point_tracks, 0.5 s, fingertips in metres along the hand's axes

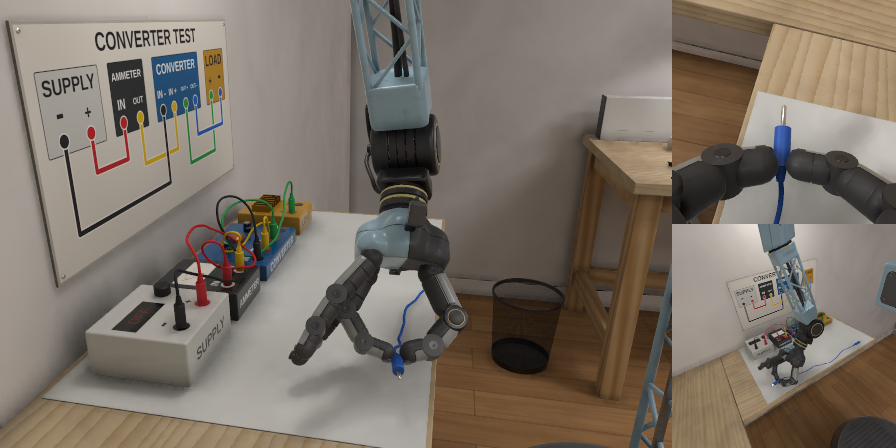R 66 149 621, -10 91 -41, -100 -10 1, 5, tips 0 -16 159, 30 100 174, 0 12 161, -30 108 170. Camera 408, 0 -94 -35
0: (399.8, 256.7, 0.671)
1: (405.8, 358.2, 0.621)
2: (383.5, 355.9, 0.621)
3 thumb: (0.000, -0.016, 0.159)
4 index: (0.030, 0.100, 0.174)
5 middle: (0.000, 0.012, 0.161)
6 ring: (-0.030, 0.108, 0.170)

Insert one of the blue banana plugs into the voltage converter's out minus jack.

0: (349.7, 216.9, 0.755)
1: (373.2, 287.7, 0.676)
2: (358.1, 285.8, 0.669)
3 thumb: (0.000, -0.002, 0.150)
4 index: (0.030, 0.095, 0.176)
5 middle: (0.000, -0.011, 0.146)
6 ring: (-0.030, 0.108, 0.171)
